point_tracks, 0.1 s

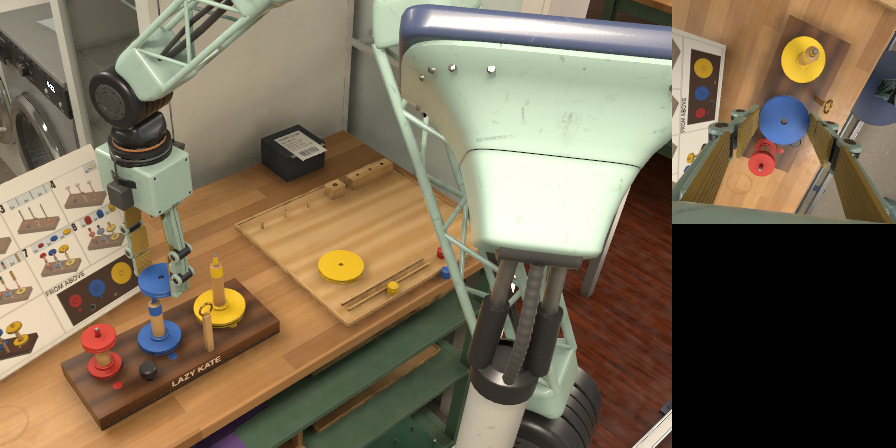R -294 80 1207, -3 78 62, 82 38 -44, 74. Base. Camera 1012, 4 -79 -62
0: (150.6, 213.8, 1.133)
1: (139.9, 259.3, 1.228)
2: (179.8, 282.2, 1.187)
base: (0.000, 0.000, 0.000)

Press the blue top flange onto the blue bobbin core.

0: (142.8, 217.6, 1.127)
1: (134.1, 264.5, 1.219)
2: (169.9, 285.3, 1.182)
